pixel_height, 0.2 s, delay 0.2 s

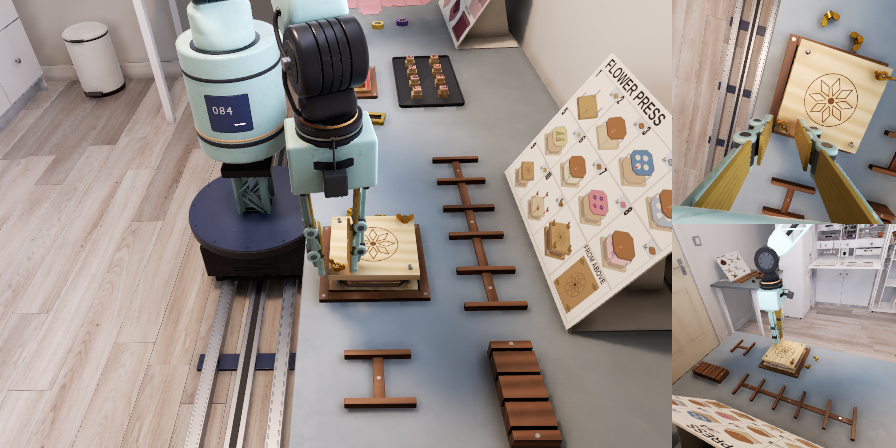R -25 599 609, 0 100 0, 99 0 12, 38. Base. Camera 674, -3 65 76, 100 4 0

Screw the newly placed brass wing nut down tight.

R335256075500504500477 B500500500
